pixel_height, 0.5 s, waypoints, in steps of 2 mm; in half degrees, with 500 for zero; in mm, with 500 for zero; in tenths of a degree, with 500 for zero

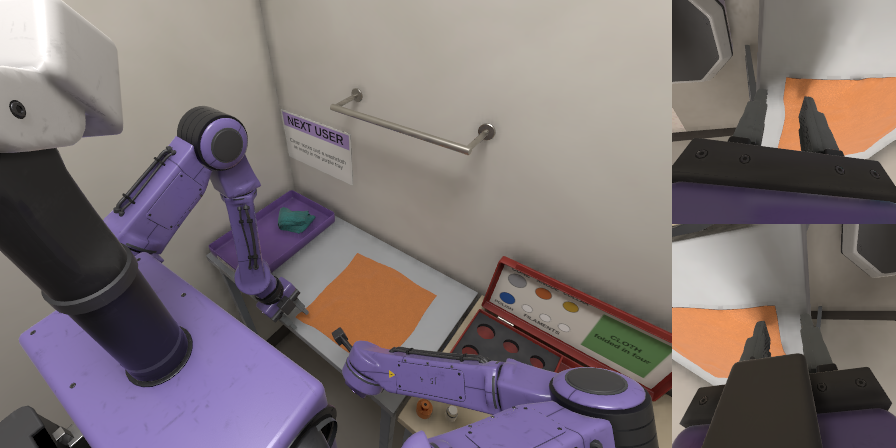R 18 809 356, 1 94 35, -65 27 -71, 38. L -161 808 516, 35 94 5, 64 -28 71, 38. Base. Camera 1638, -5 68 73, 100 7 0

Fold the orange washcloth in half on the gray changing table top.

R363372428495500504500 L291314428495500504500 B500500500
